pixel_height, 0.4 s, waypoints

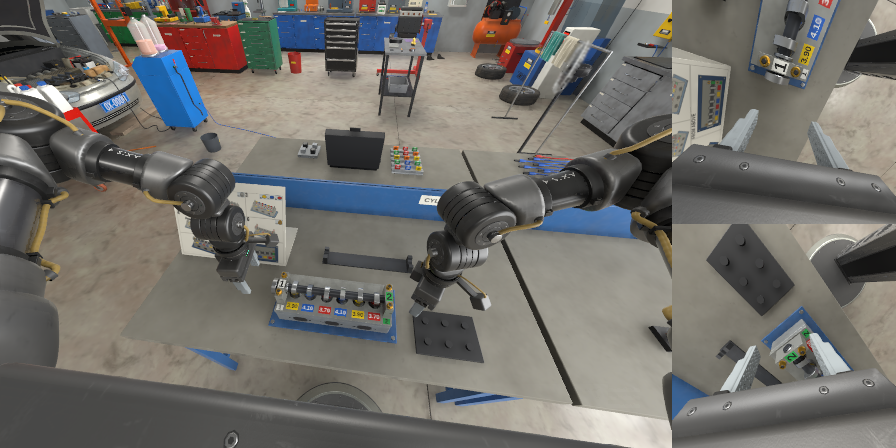R 208 532 227, -1 100 0, -58 0 -81, 70. L -225 531 288, 0 100 0, -4 0 -100, 70. Base. Camera 741, 0 75 66, 100 0 0

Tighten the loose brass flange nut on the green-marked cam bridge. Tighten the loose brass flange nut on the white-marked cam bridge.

R424296213500500500500 L246273213500500500500 B500500500
